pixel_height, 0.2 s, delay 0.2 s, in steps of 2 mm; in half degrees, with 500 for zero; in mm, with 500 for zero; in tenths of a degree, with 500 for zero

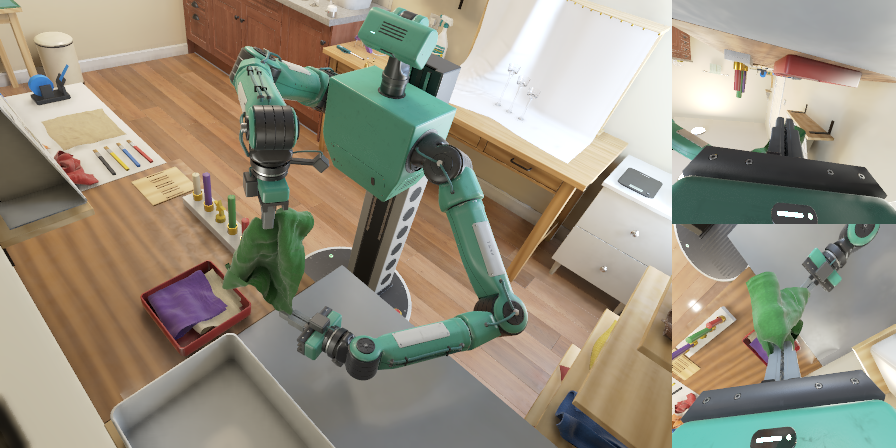R -56 562 604, -1 100 0, 33 0 -95, 2. L -1 814 568, -83 11 54, -55 0 -84, 2. Base. Camera 1727, 10 67 74, 99 -14 0

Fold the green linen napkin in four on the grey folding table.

R266220583500500500498 L285312456500500500498 B500500500
